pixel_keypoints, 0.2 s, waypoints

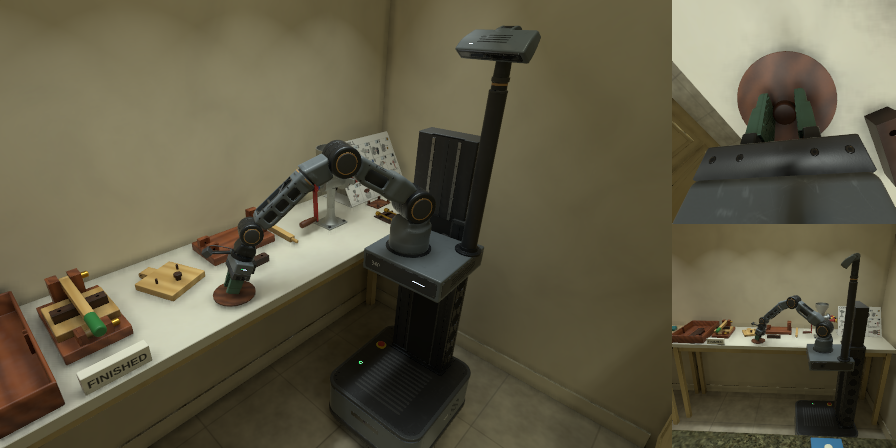R -316 190 1201, -35 90 27, -42 -41 81, 27. Base. Camera 745, 2 -90 -44

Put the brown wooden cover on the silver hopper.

R407538499397592508396586490 B500500500
